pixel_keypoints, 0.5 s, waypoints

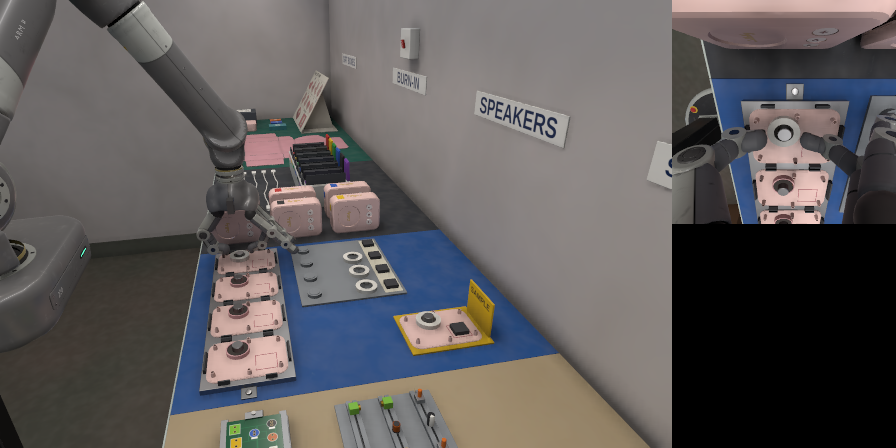R -224 64 1027, 2 91 41, 99 -7 12, 39, tips 0 -33 157, 30 120 161, 0 30 160, -30 124 157. Base. Camera 1307, -2 -91 -41

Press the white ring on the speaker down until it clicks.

R397470502393543503413540501t500507500i500504496m500493500r500501499 B500500500
